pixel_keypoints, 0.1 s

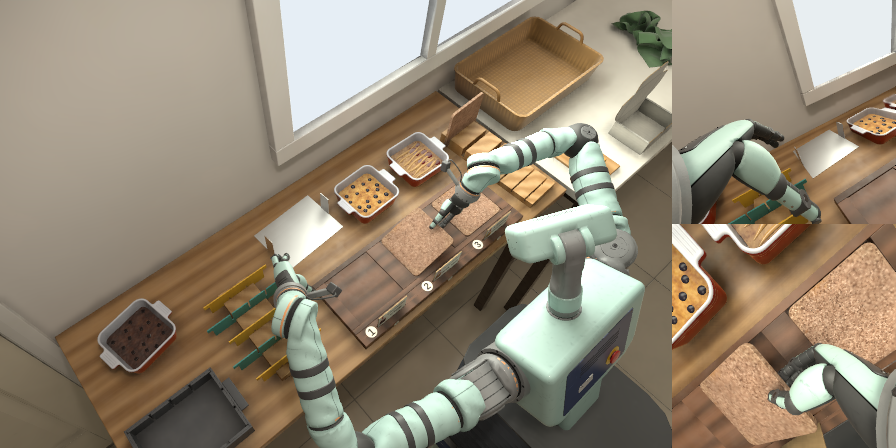R 257 6 1366, -69 72 5, 29 21 93, 3, tips 13 30 104, 18 46 104, 4 46 105. L -79 107 1097, 25 12 96, 63 73 -26, 81, tips 13 10 103, 18 -89 104, 3 -89 105. Base. Camera 1217, 0 -53 -85

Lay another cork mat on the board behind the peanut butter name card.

R626451492594502498596504503t500499500i500501500m500501500 L442571500476601500448548500 B500500500
